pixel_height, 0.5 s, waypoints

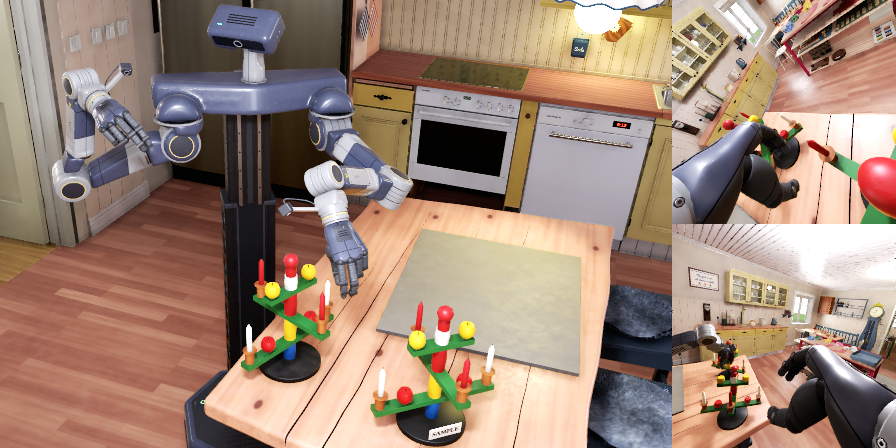R -410 592 1484, 65 74 -18, 24 -42 -87, 46, tips 15 16 125, 23 77 126, 6 78 126, -10 40 66, -21 39 59. L 50 819 1279, 12 99 -2, -34 6 94, 38, tips 15 -20 124, 24 -73 125, 6 -73 126, -10 -40 66, -21 -39 60. Base. Camera 1063, 2 46 89, 100 -4 0

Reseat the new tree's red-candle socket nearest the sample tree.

R144144471501501500501t500500500m500500500r500501499l500501499 L378252304500500500499t500500500i500500500m500500500r500500500l500500499 B499500500
